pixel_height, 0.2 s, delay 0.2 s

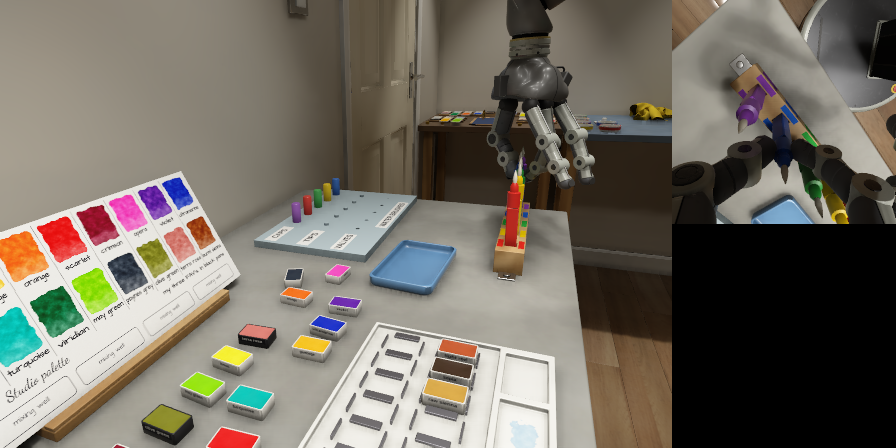R 308 184 755, 2 100 -5, 44 -5 -89, 11, tips 0 -19 175, 30 98 175, 0 15 178, -30 108 170. Base. Camera 302, -1 34 94, 100 4 0

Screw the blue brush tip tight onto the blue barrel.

R520167118500534500489t500513495i500497502m500480491r500501500 B500500500
